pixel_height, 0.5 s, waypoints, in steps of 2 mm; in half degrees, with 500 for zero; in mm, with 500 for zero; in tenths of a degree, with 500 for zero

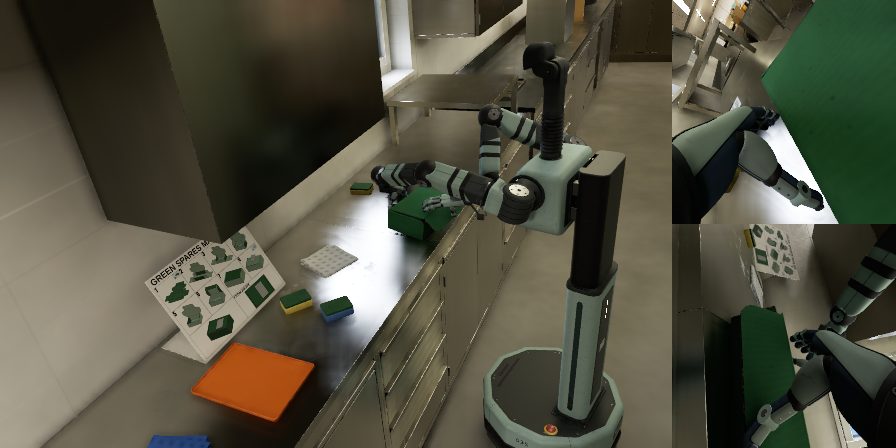R 254 1005 1813, -51 75 42, -86 -47 -21, 81, tips 12 -31 88, 18 103 96, 3 103 97, -11 104 94. L 111 1013 1938, -5 100 4, -60 0 -80, 81, tips 13 22 97, 18 -100 98, 4 -100 99, -11 -101 96. Base. Camera 1975, -7 48 87, 99 14 0

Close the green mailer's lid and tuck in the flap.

R435212485500500501500t502500500i500500499m500500500r500500500 L395204481500500500500t500500500i500500500m500500500r500500500 B492500500
